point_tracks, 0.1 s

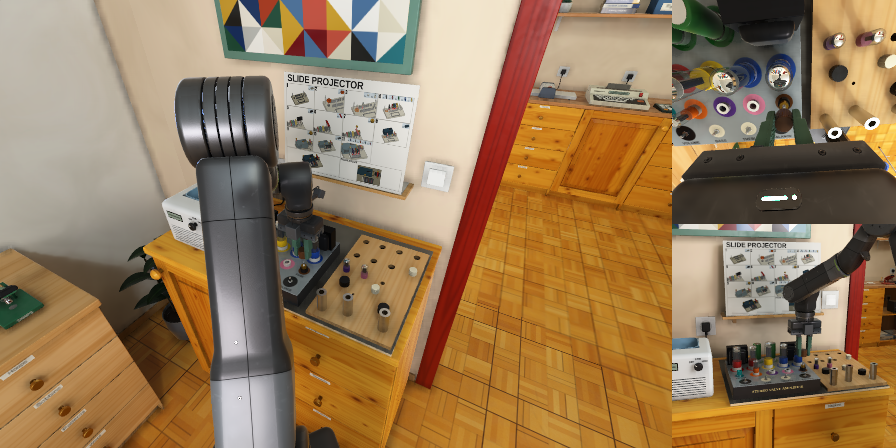R -90 77 860, 0 81 58, 89 27 -37, 23. Base. Camera 689, 0 -81 -58
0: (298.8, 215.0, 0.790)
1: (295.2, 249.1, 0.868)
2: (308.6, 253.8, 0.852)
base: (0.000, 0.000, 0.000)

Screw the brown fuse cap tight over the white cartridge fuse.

0: (299.2, 219.5, 0.798)
1: (299.1, 254.1, 0.872)
2: (305.3, 256.3, 0.865)
